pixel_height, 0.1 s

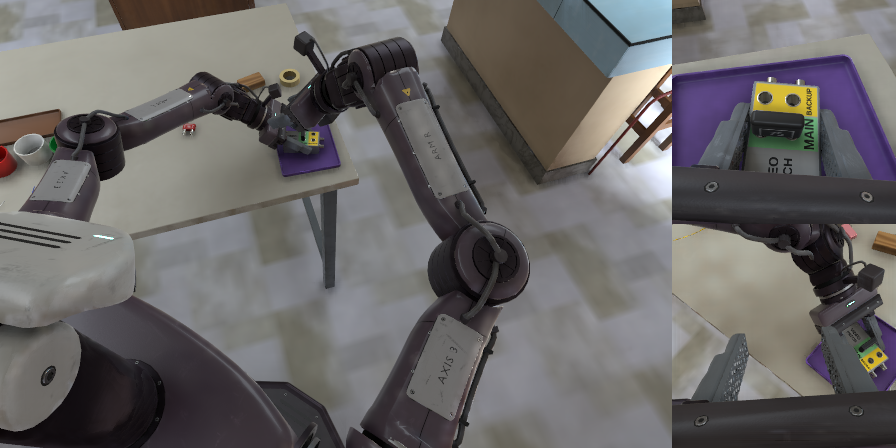R -88 585 588, -63 68 37, 52 1 86, 56. L -64 831 735, 80 59 -2, -2 0 -100, 50. Camera 859, 1 86 51, 100 -1 0

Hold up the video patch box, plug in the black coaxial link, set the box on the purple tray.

R284111274 L306140027500500500490
